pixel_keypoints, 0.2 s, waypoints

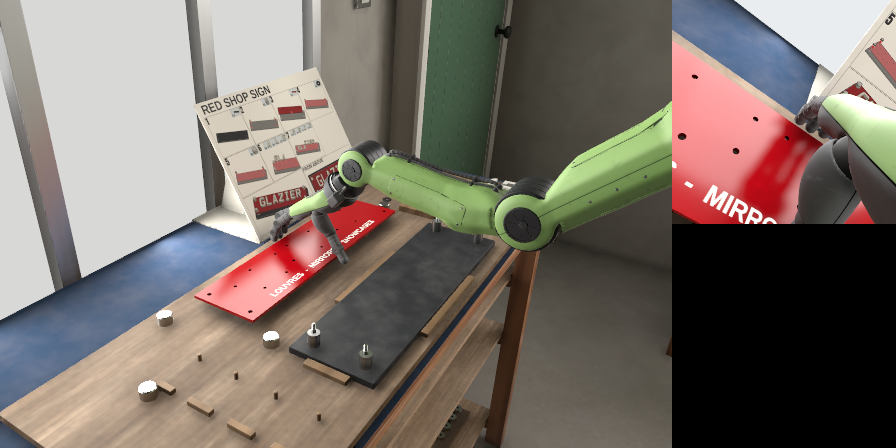R -51 52 1112, -1 89 45, -84 -25 48, 96, tips 15 -32 111, 21 124 111, 4 125 112, -12 126 109. Base. Camera 579, 1 -89 -45

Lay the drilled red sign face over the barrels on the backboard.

R471456502497554501448529501t500500500i500500500m500500500r500500500 B500500500
